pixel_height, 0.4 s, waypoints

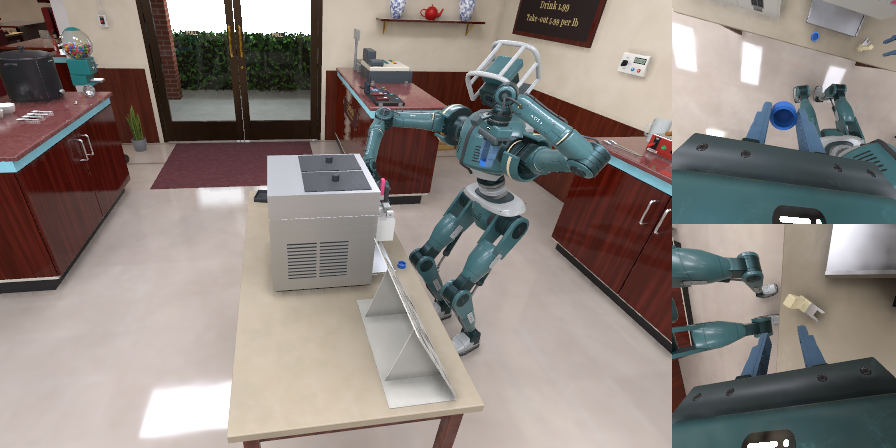R 244 830 1510, 41 90 -16, -85 31 -42, 38. L 492 448 1152, -6 100 0, -15 -1 99, 34. Base. Camera 944, 2 52 86, 100 -3 0

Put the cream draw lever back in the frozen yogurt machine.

R384209114525550513500 L485160496500500500467 B500500500
